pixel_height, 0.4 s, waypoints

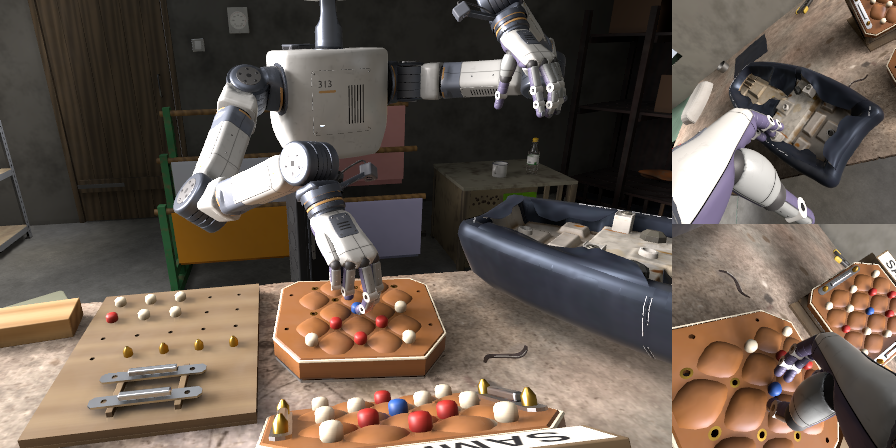R 23 373 642, 0 100 0, 53 0 -85, 27, tips 15 25 124, 24 67 125, 7 68 126, -10 41 61, -22 40 55. L 343 126 912, 0 100 0, -38 0 92, 96, tips 15 12 123, 21 -106 124, 4 -106 125, -13 -107 122, -28 -104 102. Base. Camera 436, -1 36 93, 100 2 0

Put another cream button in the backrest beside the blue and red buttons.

R320274101500501500501t500500500i500502500m500500500r500499503l500500503 L519106310 B500500500
